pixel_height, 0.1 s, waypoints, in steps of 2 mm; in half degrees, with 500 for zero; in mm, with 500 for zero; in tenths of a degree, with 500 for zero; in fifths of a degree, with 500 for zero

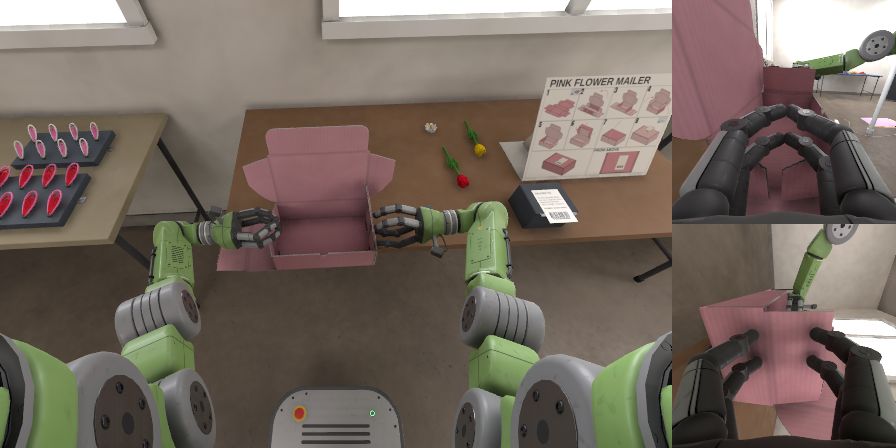R 109 600 402, -99 15 -2, -15 -99 -1, 56, tips 18 -35 147, 18 37 147, -18 35 147, -18 -35 147. L -154 606 419, 99 -2 12, 12 -2 -99, 0, tips 18 9 146, 18 -5 146, -18 -6 144, -18 7 146. Base. Head 0 55. Camera 1463, 0 82 57, 100 0 0

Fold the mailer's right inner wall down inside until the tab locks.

R378229431500500497499i500500500m500500500r500500500 L275225427499500499501t500498499i500505498m500500500r500499499 B500500500 E499500
